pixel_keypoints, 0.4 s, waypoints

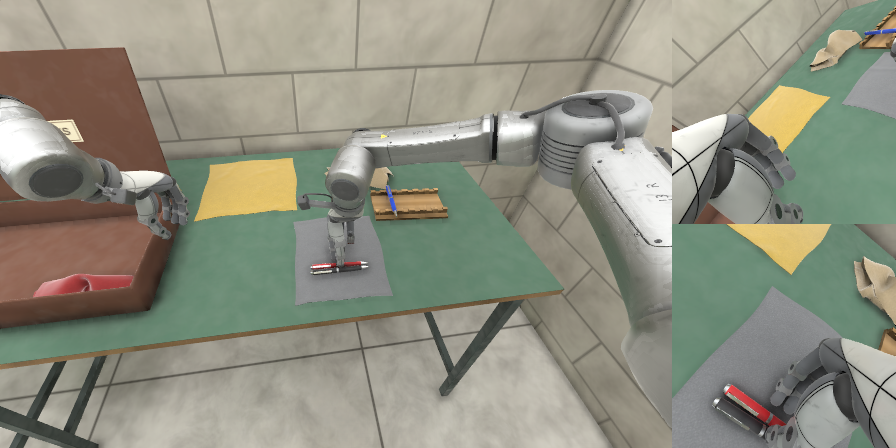R 7 76 685, 5 95 32, -10 -31 94, 20, tips 15 32 134, 26 68 136, 7 69 135, -11 43 71. L -318 2 576, 0 72 69, -21 67 -71, 25, tips 15 -30 135, 25 -71 135, 7 -71 135, -11 -72 131. Base. Camera 1373, 0 -73 -69

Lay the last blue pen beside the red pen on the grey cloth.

R501459474504543470502530481t500500500i500502500m500500500r500500500 L309423500330510503342490496t500500500i500500500m500500500 B500500500
